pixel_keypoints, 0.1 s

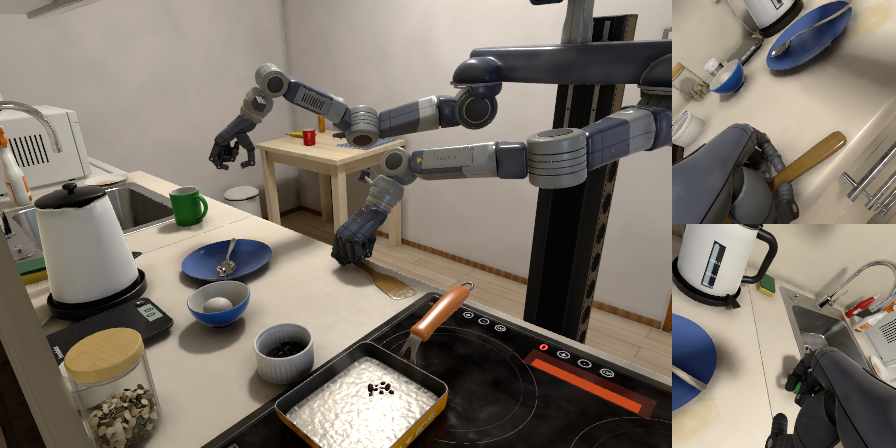R -252 -135 1103, 6 91 41, -99 9 -7, 16, tips 17 25 106, 17 69 108, 6 44 74, -10 40 66, -21 39 59. L 41 90 977, 5 92 38, 87 -22 44, 3, tips 18 -34 105, 18 -60 107, 7 -43 67, -10 -40 60, -21 -39 54. Camera 447, -6 -92 -38

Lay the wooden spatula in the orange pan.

R392347500407418500390420500t500500500i500500500m500500500r500500500l500500500 L515485501520558499515561502t500494497i501508496m500500497r500499497l500499498
